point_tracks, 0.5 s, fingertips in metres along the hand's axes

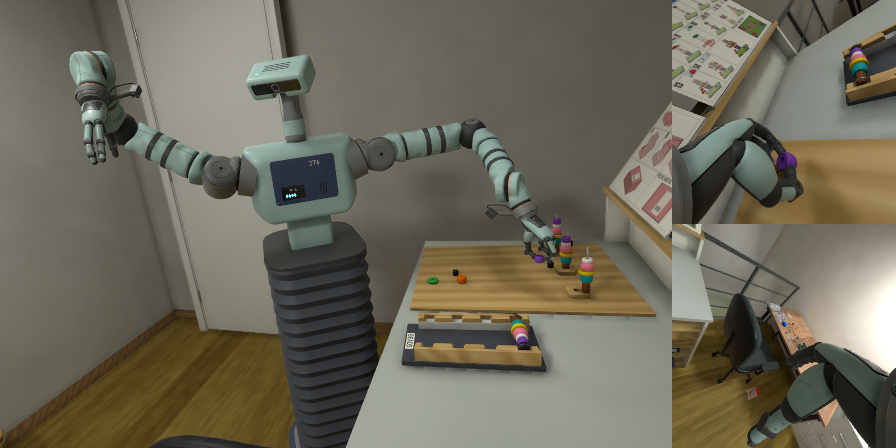R -472 -142 860, 13 95 28, 19 26 -95, 81, tips 13 -10 103, 18 89 104, 3 90 105. L 514 93 1050, 12 95 29, -50 -19 84, 9, tips 15 -23 90, 15 -54 92, 5 -37 54. Base. Camera 565, -13 -95 -29
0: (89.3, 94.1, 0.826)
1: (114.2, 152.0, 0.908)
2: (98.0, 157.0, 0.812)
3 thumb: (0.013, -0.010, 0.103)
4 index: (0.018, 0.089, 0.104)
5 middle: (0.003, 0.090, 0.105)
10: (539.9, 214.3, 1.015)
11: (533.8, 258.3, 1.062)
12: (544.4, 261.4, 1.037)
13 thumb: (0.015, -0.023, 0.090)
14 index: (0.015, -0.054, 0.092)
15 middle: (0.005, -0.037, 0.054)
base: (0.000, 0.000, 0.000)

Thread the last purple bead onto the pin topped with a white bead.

0: (89.4, 94.1, 0.826)
1: (114.3, 152.0, 0.908)
2: (98.0, 157.0, 0.812)
10: (583.7, 192.5, 0.977)
11: (577.5, 239.6, 1.019)
12: (585.7, 241.5, 1.002)
13 thumb: (0.015, -0.028, 0.088)
14 index: (0.016, -0.047, 0.089)
15 middle: (0.005, -0.037, 0.053)
